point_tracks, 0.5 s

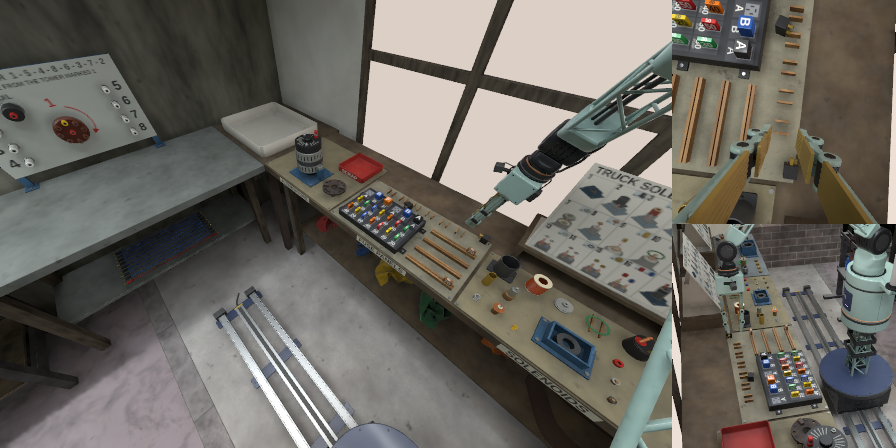R 518 -23 857, -17 53 83, 72 -51 47, 42. Base. Camera 711, 0 -67 -74
0: (499.9, 196.6, 0.757)
1: (471.5, 221.0, 0.842)
2: (478.8, 212.8, 0.871)
base: (0.000, 0.000, 0.000)

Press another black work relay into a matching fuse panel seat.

0: (508.6, 206.6, 0.775)
1: (487.0, 234.2, 0.851)
2: (494.0, 225.6, 0.879)
